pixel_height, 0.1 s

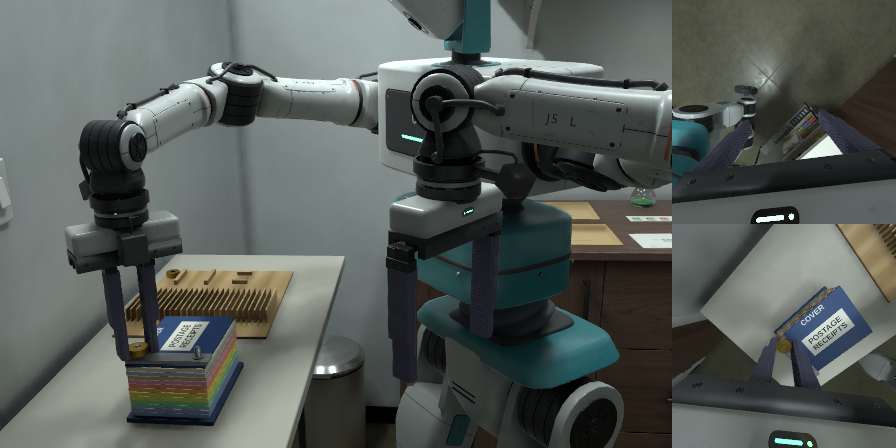R -269 402 814, 0 100 -1, 84 1 54, 26. L 105 341 670, 0 100 0, -71 0 -70, 122. Base. Camera 505, -1 29 96, 100 3 0

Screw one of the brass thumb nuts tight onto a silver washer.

R136344103500500500512 L444344164 B500500500
